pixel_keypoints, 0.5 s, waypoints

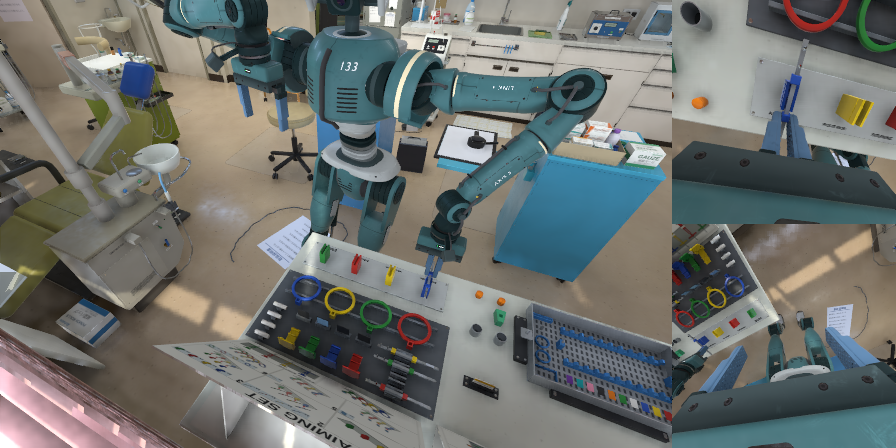R -163 -245 704, 0 73 69, -78 -43 46, 110. L 255 126 816, -4 79 61, -92 -27 29, 10. Base. Camera 1533, 0 -73 -69

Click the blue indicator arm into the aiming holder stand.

R419256500 L603524495589570502596573505 B499500500
